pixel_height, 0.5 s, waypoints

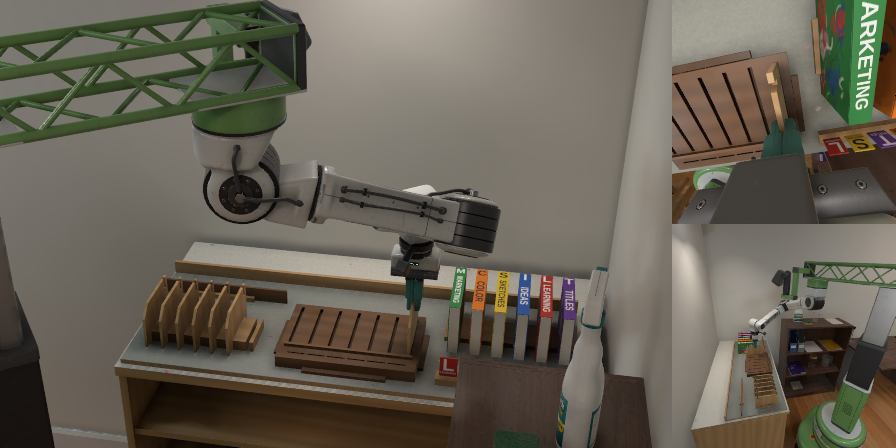R 156 1133 1726, 0 100 -1, 98 0 -19, 5. Base. Camera 1260, 0 48 88, 100 0 0

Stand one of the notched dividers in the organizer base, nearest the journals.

R413308112500501500495 B500500500
